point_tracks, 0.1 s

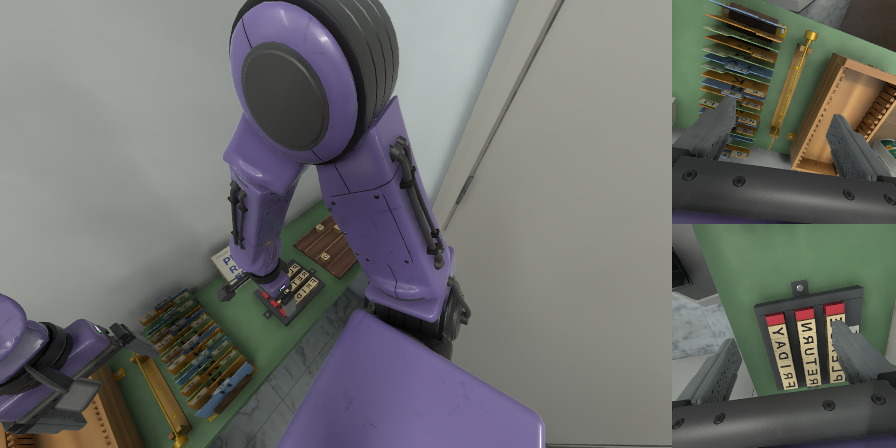R -152 188 575, -1 69 72, -77 -46 44, 94. L -344 245 348, 0 70 72, -53 61 -59, 94. Base. Head -58 46. Camera 633, 0 -70 -72
0: (265.6, 271.1, 0.489)
1: (290.9, 310.2, 0.551)
2: (261.8, 283.3, 0.600)
10: (40.3, 361.1, 0.262)
11: (68.1, 422.0, 0.315)
12: (150.6, 346.3, 0.382)
base: (0.000, 0.000, 0.000)
head: (-1.011, 0.802)

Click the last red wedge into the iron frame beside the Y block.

0: (261.7, 250.3, 0.468)
1: (288.7, 293.3, 0.530)
2: (258.9, 267.0, 0.580)
10: (40.6, 360.9, 0.262)
11: (68.3, 421.9, 0.315)
12: (150.7, 346.2, 0.382)
